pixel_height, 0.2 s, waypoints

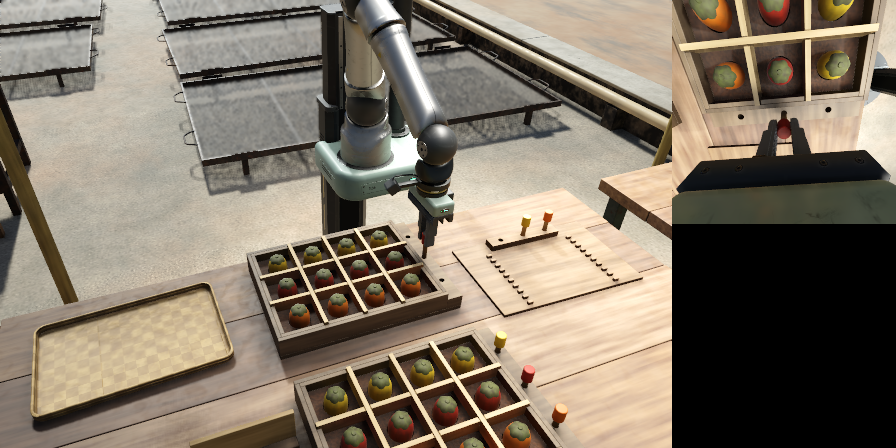R 187 710 918, 0 100 0, -35 0 94, 18. Base. Camera 802, -1 59 81, 100 1 0

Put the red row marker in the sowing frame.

R425241078500500500495 B500500500
